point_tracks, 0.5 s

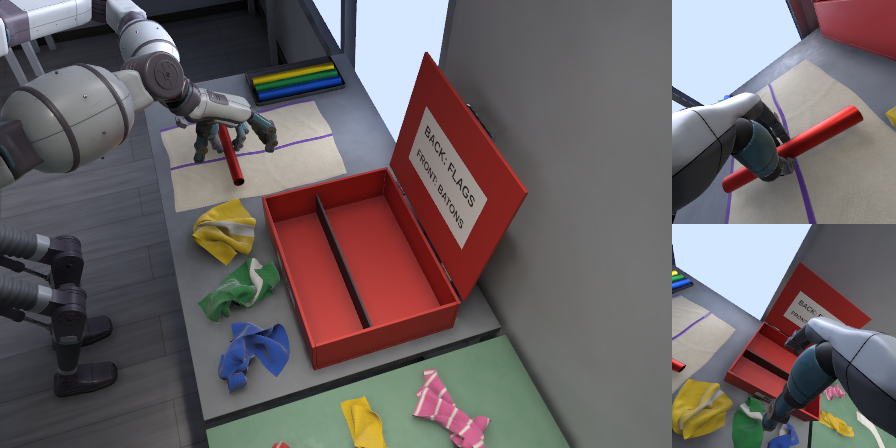R -212 -157 1215, 0 62 78, 95 -25 20, 119, tips 21 -14 152, 30 130 154, 6 130 155. L -316 -230 1730, -1 62 78, -95 25 -20, 27, tips 21 -32 153, 29 -79 155, 6 -79 154. Base. Camera 1254, 0 -63 -78
0: (223.9, 101.4, 1.121)
1: (199.2, 154.7, 1.201)
2: (265.1, 139.5, 1.228)
3: (0.021, -0.014, 0.152)
4: (0.030, 0.130, 0.154)
5: (0.006, 0.130, 0.155)
10: (222.0, 113.7, 1.636)
11: (220.0, 146.7, 1.725)
12: (235.7, 143.1, 1.734)
13: (0.021, -0.032, 0.153)
14: (0.029, -0.079, 0.155)
15: (0.006, -0.079, 0.154)
base: (0.000, 0.000, 0.000)

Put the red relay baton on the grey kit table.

0: (223.9, 101.4, 1.121)
1: (199.3, 154.7, 1.201)
2: (265.1, 139.5, 1.229)
10: (222.8, 118.3, 1.649)
11: (223.2, 150.3, 1.740)
12: (234.0, 147.8, 1.746)
13: (0.022, -0.044, 0.150)
14: (0.030, -0.071, 0.153)
15: (0.006, -0.075, 0.152)
